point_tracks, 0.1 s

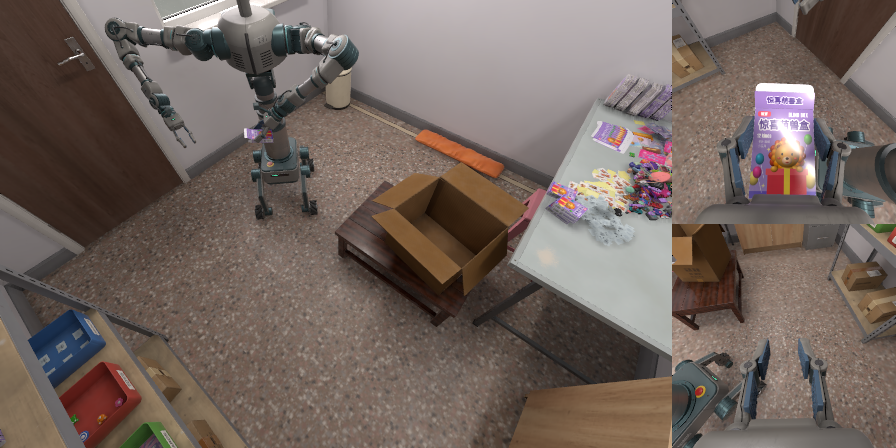R -700 -389 1317, 55 83 13, -75 55 -37, 37. L -378 -427 1323, -75 49 45, -22 -82 53, 71. Base. Camera 1682, -1 -56 -83
0: (171.8, 119.0, 1.301)
1: (193.2, 138.5, 1.327)
2: (181.9, 143.8, 1.306)
10: (271.8, 116.7, 1.269)
11: (255.1, 127.3, 1.347)
12: (256.3, 139.7, 1.298)
base: (0.000, 0.000, 0.000)

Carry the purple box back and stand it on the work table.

0: (171.7, 119.2, 1.301)
1: (193.1, 138.7, 1.327)
2: (181.8, 144.0, 1.306)
10: (271.8, 116.9, 1.268)
11: (255.0, 127.8, 1.346)
12: (256.2, 139.5, 1.300)
base: (-0.005, 0.001, 0.005)
